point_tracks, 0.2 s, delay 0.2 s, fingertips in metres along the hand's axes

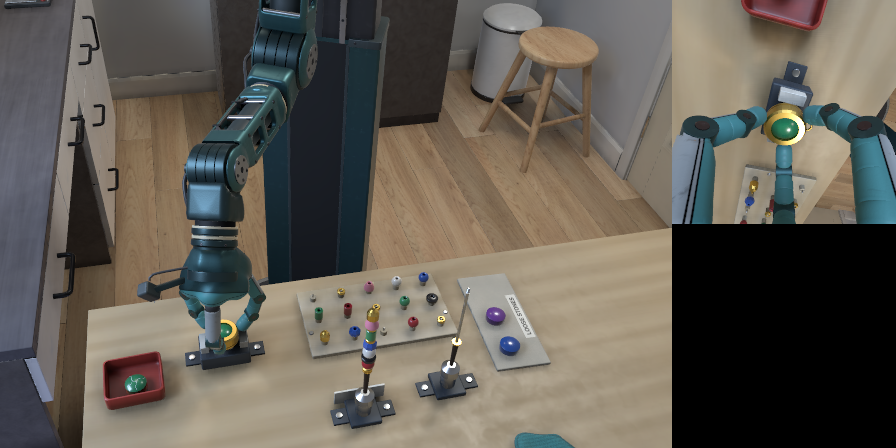R -162 150 999, -3 75 66, 3 -65 76, 42, tips 0 -28 152, 26 15 152, -26 15 153. Base. Camera 835, 3 -75 -66
0: (214.7, 268.2, 0.920)
1: (218.0, 345.1, 0.975)
2: (224.6, 311.7, 1.022)
3 thumb: (0.000, -0.028, 0.152)
4 index: (0.026, 0.015, 0.152)
5 middle: (-0.026, 0.015, 0.153)
base: (0.000, 0.000, 0.000)

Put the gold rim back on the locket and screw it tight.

0: (214.3, 268.3, 0.920)
1: (231.9, 345.2, 0.976)
2: (210.2, 310.7, 1.022)
3 thumb: (0.000, -0.034, 0.152)
4 index: (0.030, 0.017, 0.152)
5 middle: (-0.031, 0.018, 0.153)
